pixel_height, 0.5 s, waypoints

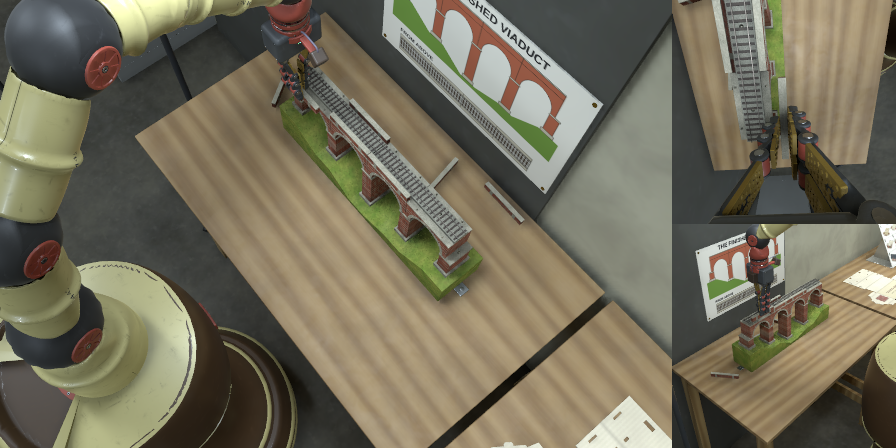R -97 1033 709, 0 100 0, -79 0 -61, 9. Base. Camera 1298, -2 93 38, 100 3 0

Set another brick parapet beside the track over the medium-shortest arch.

R310081250501499499491 B500500500
